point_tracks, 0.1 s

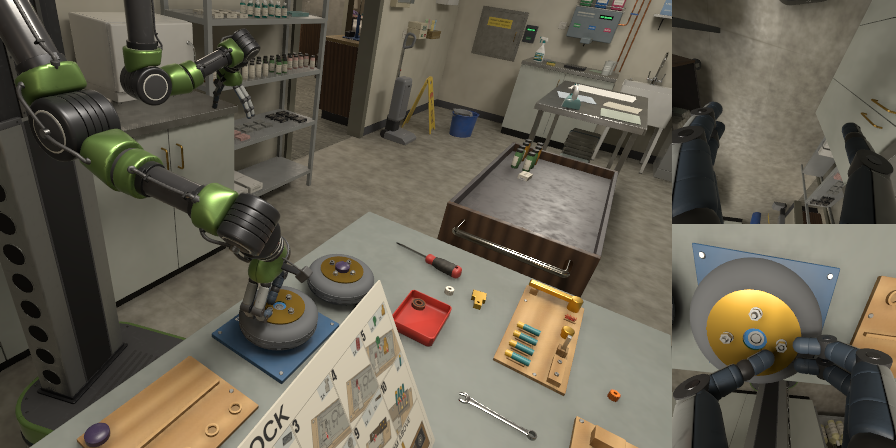R -133 163 821, -11 86 49, -34 43 -83, 18, tips 0 -18 130, 12 17 131, -12 17 131. L -361 -401 1503, -5 79 61, -91 -28 29, 126, tips 0 75 145, 12 -74 147, -12 -74 147. Base. Camera 648, 12 -86 -50
0: (267.7, 256.5, 0.762)
1: (270.1, 302.5, 0.837)
2: (260.6, 314.5, 0.806)
3: (0.000, -0.018, 0.130)
4: (0.012, 0.017, 0.131)
5: (-0.012, 0.017, 0.131)
10: (228.0, 73.5, 1.430)
11: (214.0, 103.8, 1.524)
12: (249.3, 112.5, 1.482)
13: (0.000, 0.075, 0.145)
14: (0.012, -0.074, 0.147)
15: (-0.012, -0.074, 0.147)
base: (0.000, 0.000, 0.000)

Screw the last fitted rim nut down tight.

0: (266.9, 257.4, 0.760)
1: (264.4, 303.1, 0.834)
2: (267.6, 316.3, 0.803)
4: (0.012, 0.018, 0.131)
10: (228.0, 73.6, 1.431)
11: (214.0, 103.9, 1.525)
12: (249.3, 112.5, 1.482)
